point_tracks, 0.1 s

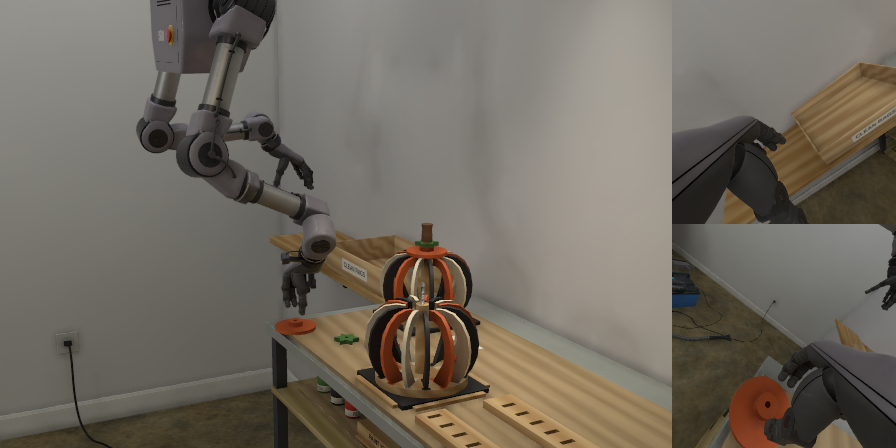R -96 198 2038, 0 98 21, -43 -19 88, 50, tips 15 14 124, 23 80 126, 5 80 125, -11 40 66, -27 38 59. L -133 -114 2575, 0 98 21, -90 10 -43, 96, tips 15 12 123, 26 -105 124, 5 -106 125, -16 -106 122, -40 -102 103. Base. Camera 697, 0 -98 -21
0: (294.9, 256.6, 2.012)
1: (301.0, 308.7, 2.007)
2: (289.8, 300.5, 2.069)
3: (0.015, 0.014, 0.124)
4: (0.023, 0.080, 0.126)
5: (0.005, 0.080, 0.125)
6: (-0.011, 0.040, 0.066)
7: (-0.027, 0.038, 0.059)
10: (290.8, 146.7, 2.550)
11: (273.8, 187.3, 2.551)
12: (308.7, 184.3, 2.600)
13: (0.015, 0.012, 0.123)
14: (0.026, -0.105, 0.124)
15: (0.005, -0.106, 0.125)
16: (-0.016, -0.106, 0.122)
17: (-0.040, -0.102, 0.103)
base: (0.000, 0.000, 0.000)

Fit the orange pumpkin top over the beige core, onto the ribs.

0: (293.2, 262.2, 2.012)
1: (299.5, 314.3, 2.006)
2: (288.3, 306.0, 2.069)
3: (0.015, 0.015, 0.124)
4: (0.024, 0.080, 0.126)
6: (-0.012, 0.041, 0.065)
10: (291.0, 146.7, 2.550)
11: (274.0, 187.2, 2.551)
12: (308.8, 184.3, 2.600)
